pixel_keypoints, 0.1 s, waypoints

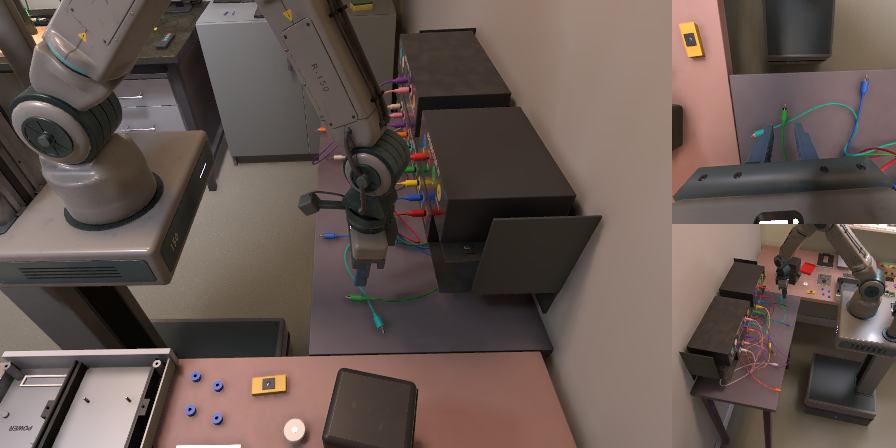R 39 77 686, -6 70 71, -5 -71 70, 29. Base. Camera 1427, -4 -71 -70

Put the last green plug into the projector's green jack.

R530523551522608546523574544 B500500500
